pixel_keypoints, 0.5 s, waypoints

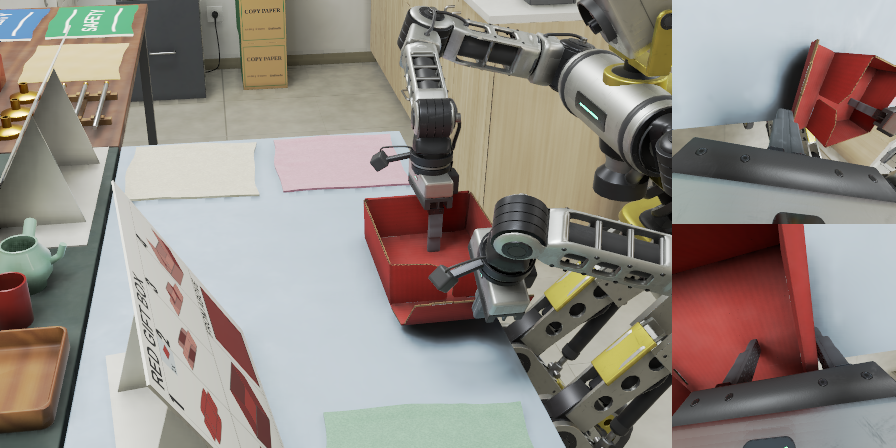R 155 16 1494, 1 88 47, -16 -46 87, 69. L 198 114 1192, -7 53 84, -13 -84 52, 0. Base. Camera 739, -1 -88 -48

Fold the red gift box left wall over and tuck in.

R593424502597539502583499504 L656490518634548517638571516
